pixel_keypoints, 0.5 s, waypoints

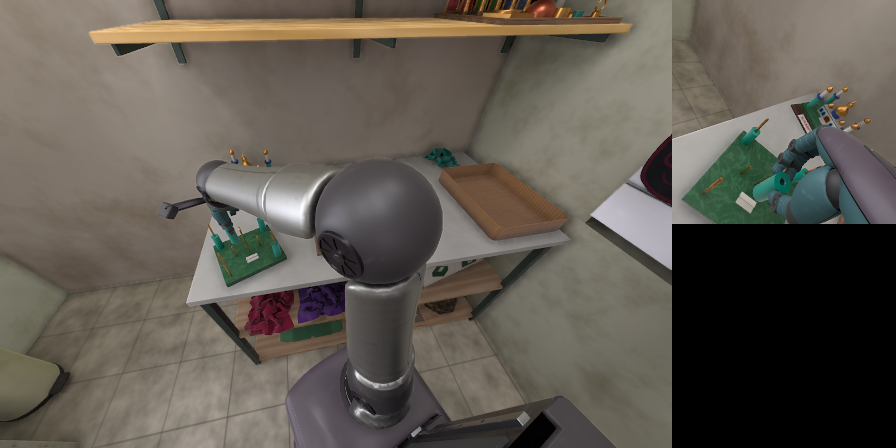R -298 9 621, 0 70 71, -62 -56 56, 15, tips 15 31 124, 24 62 125, 6 61 125, -10 42 56, -22 42 51. Base. Camera 1466, 0 -71 -71

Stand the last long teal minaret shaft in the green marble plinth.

R350468437373523452370516439t501514495i499492498m499493497r500500500l500500500 B500500500
